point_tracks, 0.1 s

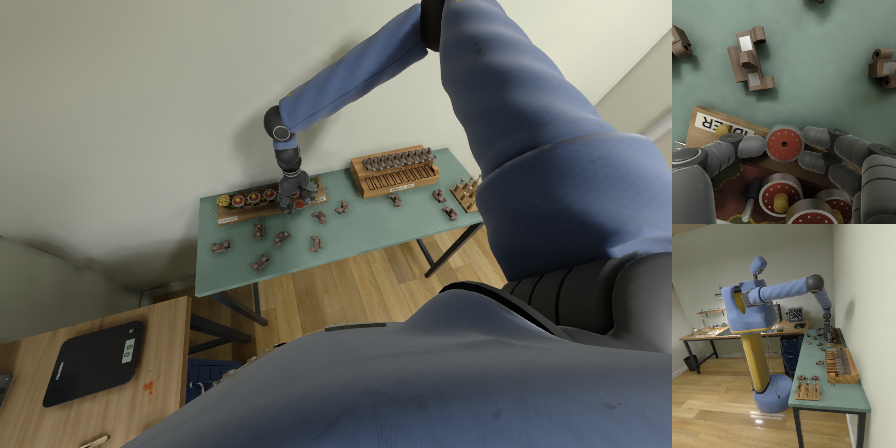R -146 -76 902, 0 54 84, -85 45 -29, 39, tips 0 -32 158, 15 30 160, -15 28 159. Base. Head -16 57. Camera 1531, 0 -54 -84
0: (294.0, 183.7, 0.801)
1: (305.2, 201.1, 0.910)
2: (292.2, 207.4, 0.893)
3: (0.000, -0.032, 0.158)
4: (0.015, 0.030, 0.160)
5: (-0.015, 0.028, 0.159)
base: (0.000, 0.000, 0.000)
head: (-0.278, 0.995)

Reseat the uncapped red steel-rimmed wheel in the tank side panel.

0: (294.2, 184.0, 0.802)
1: (303.5, 202.2, 0.909)
2: (294.2, 206.7, 0.897)
3: (0.000, -0.025, 0.156)
4: (0.015, 0.024, 0.158)
5: (-0.015, 0.023, 0.158)
